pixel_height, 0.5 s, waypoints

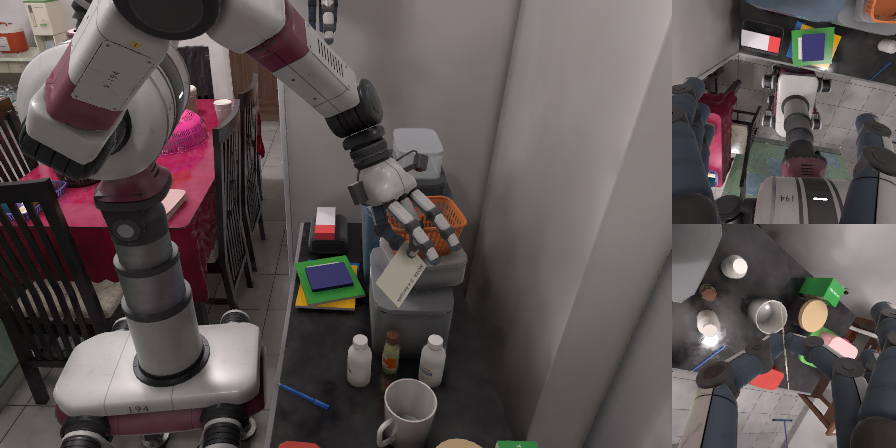R 114 413 610, 38 87 -32, 52 -49 -70, 0, tips 0 -8 143, 23 79 144, 0 6 144, -23 79 144. L -22 153 1043, 0 100 0, 11 0 -99, 126, tips 0 76 145, 23 -74 147, 0 -74 147, -23 -74 147. Camera 734, 0 52 86, 100 0 0

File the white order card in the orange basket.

R424191376516532507500t500505498i500500500m500490495r500500500 L325029581
